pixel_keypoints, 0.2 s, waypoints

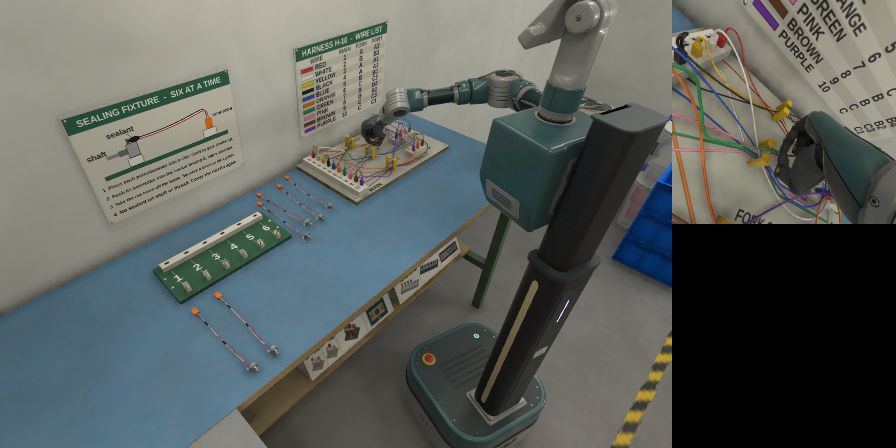R 132 -284 1489, 11 69 71, -69 -47 56, 0, tips 18 38 108, 19 51 109, 6 43 74, -10 40 66, -21 39 59. Base. Camera 1608, -1 -76 -65

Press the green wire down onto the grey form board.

R534339502539384500533380504t500506496i501494496m500500497r500500497l500500498 B500500500
